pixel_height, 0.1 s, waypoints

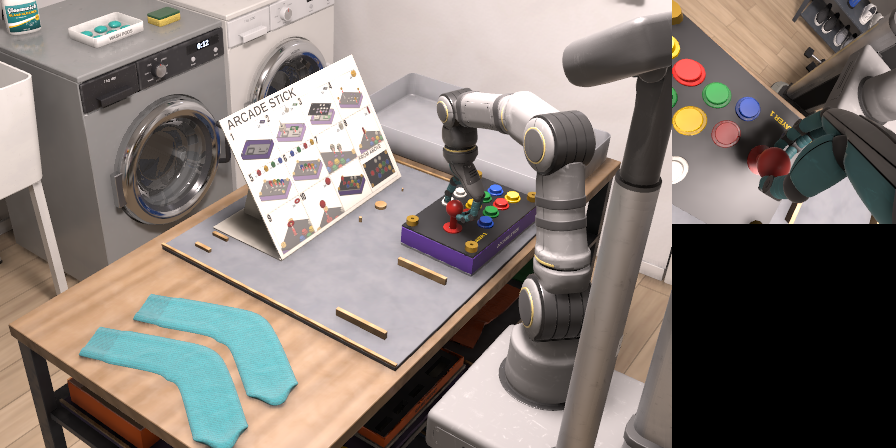R 245 909 1430, -31 89 33, 62 45 -64, 31, tips 12 18 104, 18 61 105, 3 60 105. Base. Camera 1023, 0 55 83, 100 -1 0

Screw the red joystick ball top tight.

R455205114500499500504t500499500i500503500m500502500 B501500500
